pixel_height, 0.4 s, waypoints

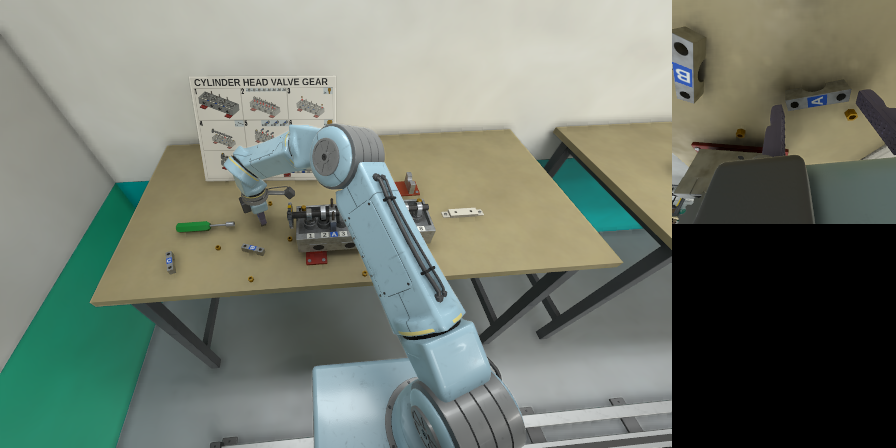R -214 639 556, 1 100 0, -44 1 90, 71. Base. Camera 672, 0 76 64, 100 0 0

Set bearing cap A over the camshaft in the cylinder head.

R262221020500500500484 B500500500
